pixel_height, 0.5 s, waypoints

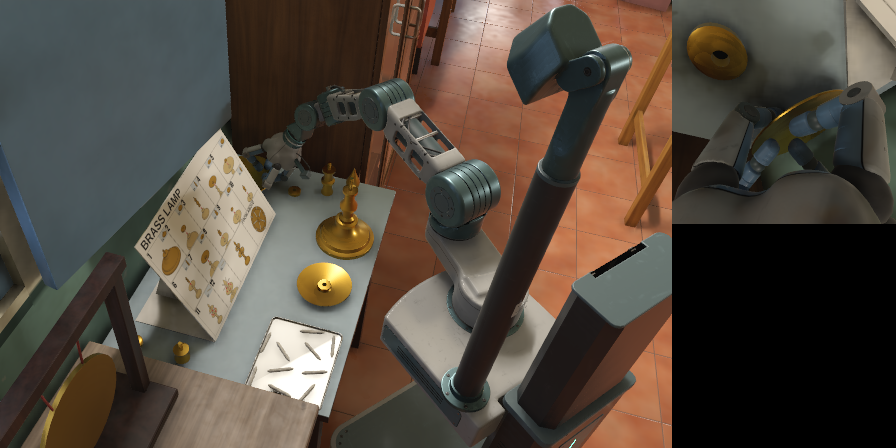R -119 1193 1323, -50 87 3, -86 -50 6, 14, tips 0 -12 157, 21 0 124, 0 21 125, -21 0 125. Base. Camera 1217, 5 72 69, 100 -7 0

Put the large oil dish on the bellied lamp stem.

R255175025500500494502t500497501i500500501m500500500r500500500 B500500500
